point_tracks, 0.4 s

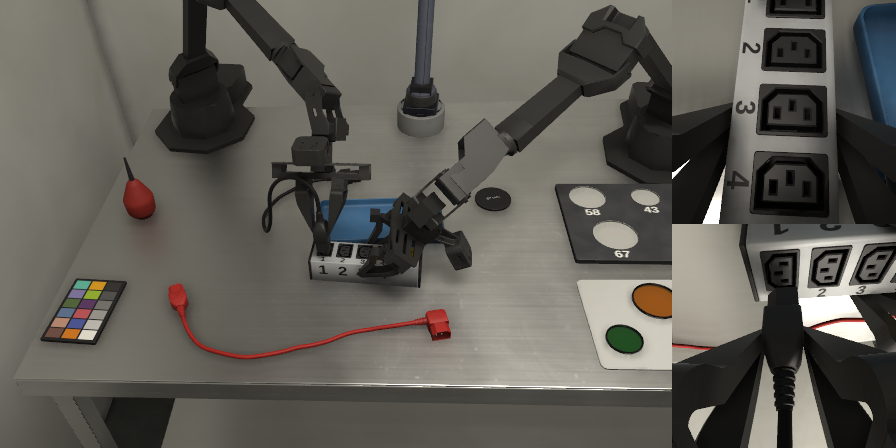R -23 7 1002, -2 99 12, 99 4 -17, 21. L 51 62 1042, -58 57 59, 17 -62 76, 50. Camera 762, -6 -75 -66
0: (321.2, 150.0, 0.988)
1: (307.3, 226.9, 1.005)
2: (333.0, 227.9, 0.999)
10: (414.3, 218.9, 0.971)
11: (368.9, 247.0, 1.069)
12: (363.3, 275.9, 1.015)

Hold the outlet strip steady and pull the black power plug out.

0: (321.4, 148.0, 0.987)
1: (308.7, 225.2, 1.004)
2: (331.9, 226.0, 0.998)
10: (414.3, 219.0, 0.971)
11: (368.8, 247.9, 1.067)
12: (363.5, 274.9, 1.017)
